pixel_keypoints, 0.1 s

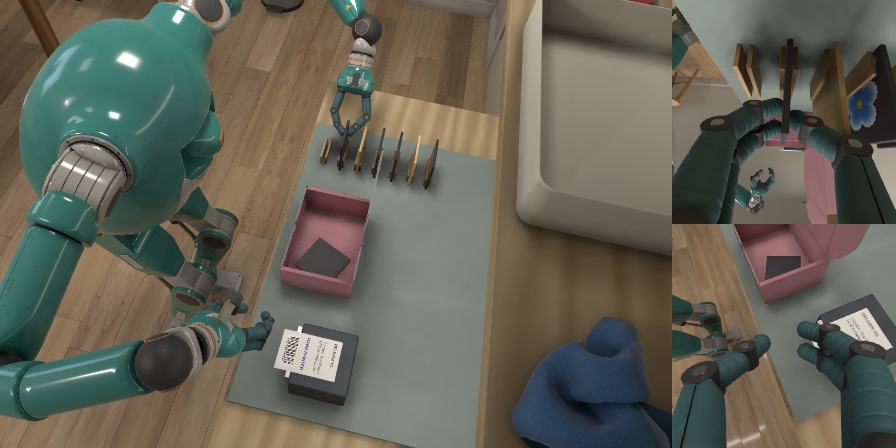R -146 158 883, 32 -9 94, 84 49 -24, 24, tips 0 -21 145, 12 20 147, -12 20 147. L 26 -232 1257, -20 95 23, 97 22 -6, 2, tips 0 11 145, 12 -8 147, -12 -8 147. Base. Camera 1828, 7 -52 -85

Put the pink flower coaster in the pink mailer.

R377665500404624501426646499t500500500i500500500m500500500 L520284500513359500506356500t500491496i500507497m500508497 B500500500
